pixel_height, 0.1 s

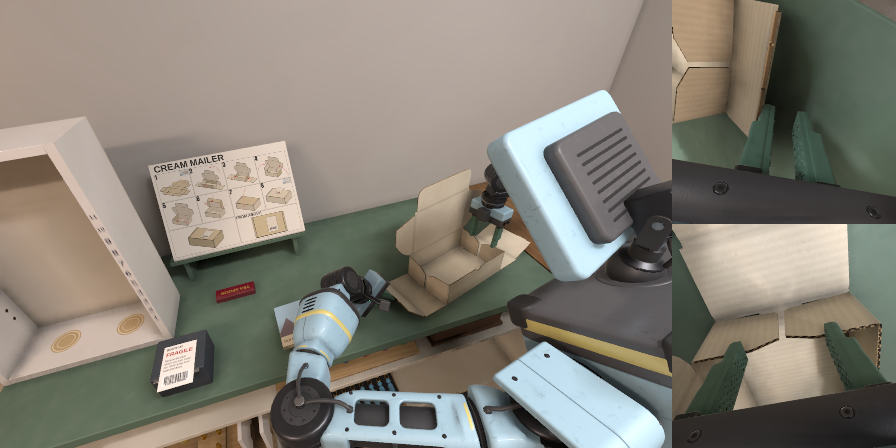R 413 668 813, -7 100 -6, 53 -1 -85, 67. L 84 705 611, 58 73 37, -62 68 -38, 17. Base. Camera 753, -5 58 81, 100 8 0

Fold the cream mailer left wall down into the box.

R482240072499500499501 L390291070501501497525 B500500500
